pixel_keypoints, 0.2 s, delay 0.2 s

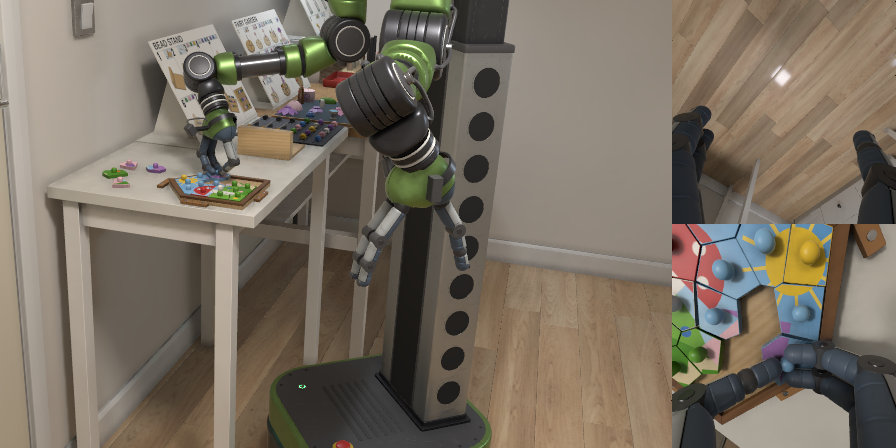R -267 -111 1882, -4 94 33, -71 -26 66, 2, tips 0 -10 129, 12 9 131, -12 8 130. L 99 54 1069, -6 93 35, 92 -8 38, 126, tips 0 75 145, 12 -74 147, -12 -74 147. Base. Camera 589, 6 -93 -35

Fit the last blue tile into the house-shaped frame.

R383351501385428502381426500t500502500i500498499m500500500 L584429500623552500524570500 B500500500
